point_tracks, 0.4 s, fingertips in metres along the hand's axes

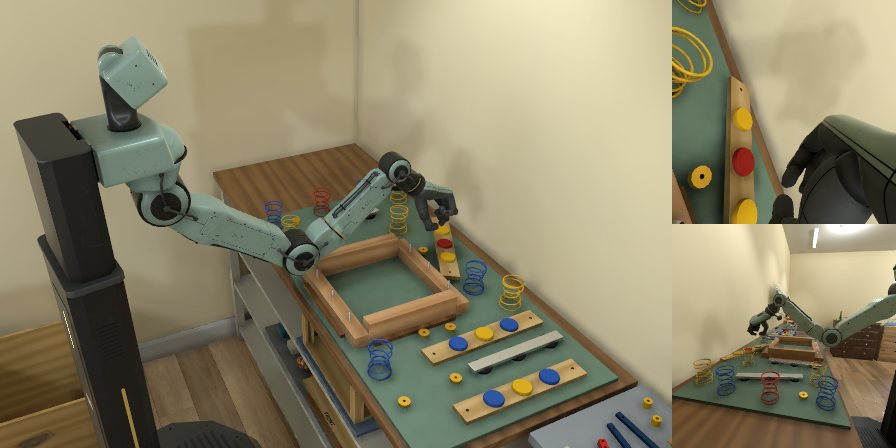R 300 12 1865, 32 92 24, 69 -40 61, 2, tips 22 41 128, 24 72 130, 8 53 90, -13 49 79. Camera 1112, -1 -85 -52
0: (427.7, 188.4, 1.836)
1: (437.3, 228.8, 1.858)
2: (441.9, 225.7, 1.872)
3 thumb: (0.022, 0.041, 0.128)
4 index: (0.024, 0.072, 0.130)
5 middle: (0.008, 0.053, 0.090)
6 ring: (-0.013, 0.049, 0.079)

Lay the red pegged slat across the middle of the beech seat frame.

0: (428.7, 192.3, 1.851)
1: (438.2, 233.1, 1.871)
2: (444.6, 225.8, 1.904)
3 thumb: (0.022, 0.024, 0.130)
4 index: (0.022, 0.090, 0.132)
6 ring: (-0.014, 0.049, 0.080)
